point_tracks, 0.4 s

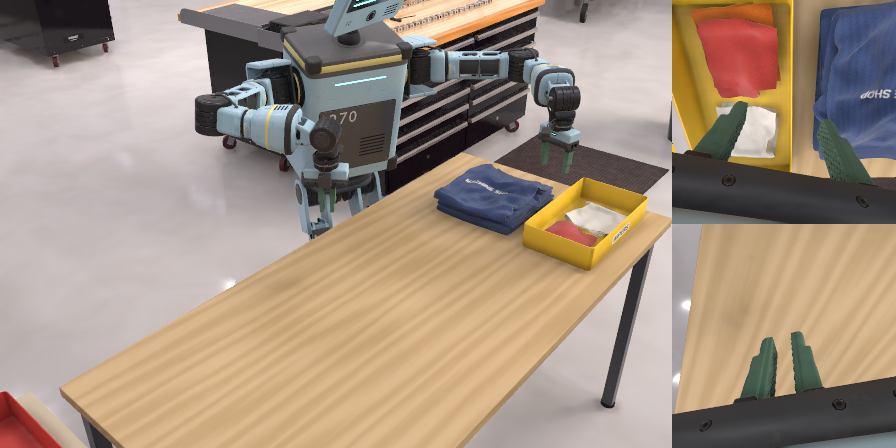R -23 -46 1833, 2 86 52, 99 5 -11, 16. L 650 -175 2054, 3 86 51, -55 -41 73, 70. Base. Camera 1138, -2 -86 -51
0: (325.3, 165.1, 1.771)
1: (319.7, 205.4, 1.835)
2: (333.1, 206.0, 1.831)
10: (559.2, 126.6, 1.993)
11: (542.0, 159.0, 2.087)
12: (565.8, 169.6, 2.021)
base: (0.000, 0.000, 0.000)

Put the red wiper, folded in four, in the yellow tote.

0: (325.3, 165.2, 1.771)
1: (319.7, 205.5, 1.835)
2: (333.1, 206.2, 1.831)
10: (559.1, 126.7, 1.993)
11: (538.0, 163.0, 2.065)
12: (569.6, 165.5, 2.044)
